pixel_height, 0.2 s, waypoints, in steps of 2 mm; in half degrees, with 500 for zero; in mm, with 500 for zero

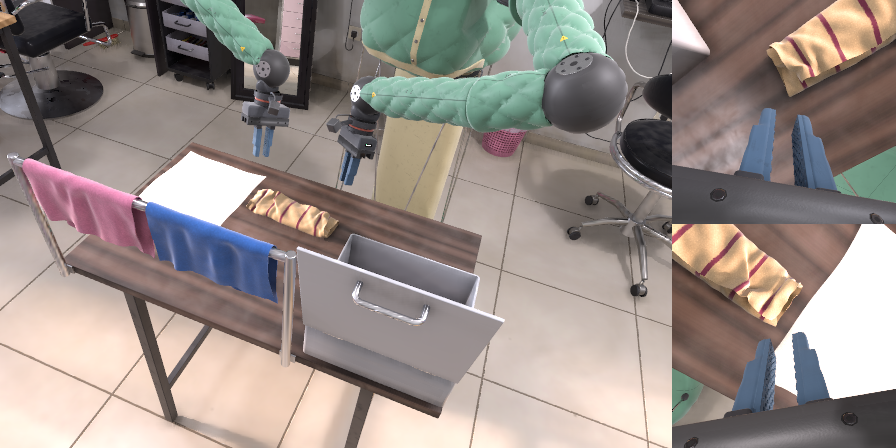R -121 754 1035, -9 94 -34, -87 -24 -43, 16. L 100 754 951, -16 93 -32, -38 25 89, 16. Camera 1653, 7 69 72, 100 -10 0

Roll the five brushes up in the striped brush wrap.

R257150451509485504500 L346178451505515490500
